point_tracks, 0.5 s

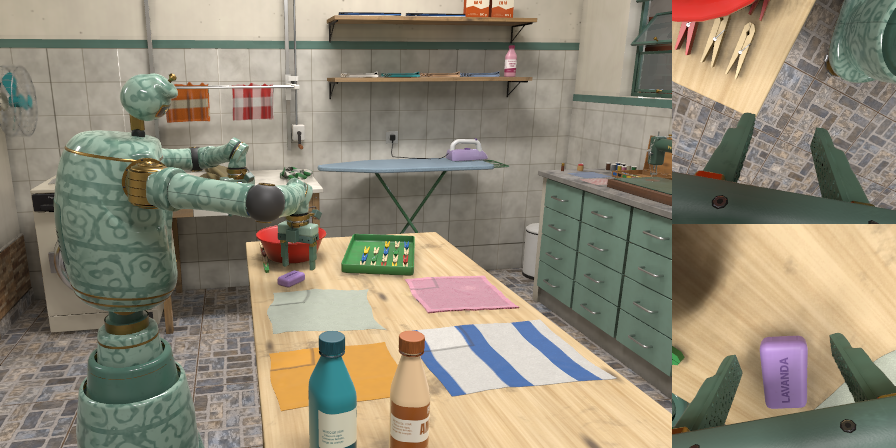R -108 116 1660, 1 97 26, 91 10 -40, 78. L -334 -42 1953, 0 96 27, -91 12 -40, 50. Base. Camera 1447, 0 -97 -26
0: (296.9, 223.1, 1.629)
1: (283.3, 260.7, 1.679)
2: (312.9, 265.0, 1.640)
10: (236.2, 176.3, 1.921)
11: (228.0, 211.8, 1.939)
12: (247.8, 209.6, 1.967)
base: (0.000, 0.000, 0.000)

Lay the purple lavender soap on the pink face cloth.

0: (288.1, 225.8, 1.595)
1: (275.3, 262.9, 1.655)
2: (303.3, 269.7, 1.597)
10: (236.2, 176.3, 1.920)
11: (228.0, 211.8, 1.938)
12: (247.8, 209.6, 1.966)
